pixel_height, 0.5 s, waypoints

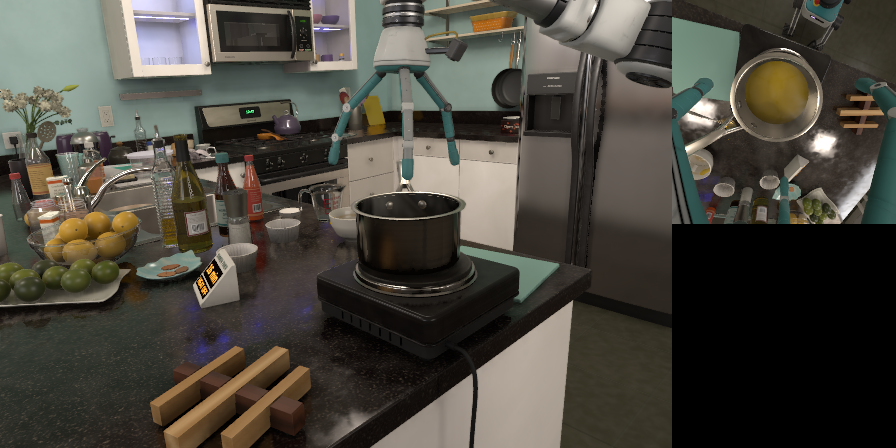R 87 132 733, -6 100 -5, -87 -8 -49, 175, tips 0 -114 188, 99 57 188, -98 57 188. Base. Camera 371, -2 28 96, 100 5 0

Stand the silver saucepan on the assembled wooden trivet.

R405208177490511494500t500499500i500501500m500500500 B500500500
